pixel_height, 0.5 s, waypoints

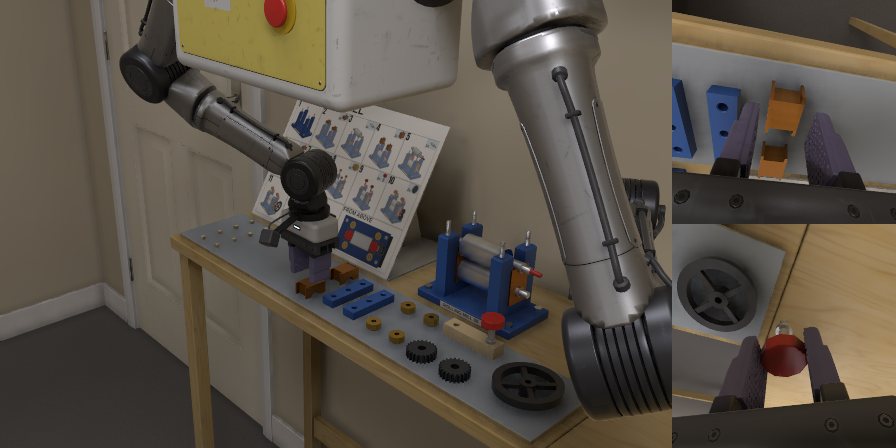R 349 529 872, 0 100 1, 95 0 -32, 34. L -42 613 1208, 0 100 0, -66 0 75, 41. Base. Camera 668, 0 40 92, 100 -1 0

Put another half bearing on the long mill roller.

R601329138499500500466 L309276039500500500500 B500500500
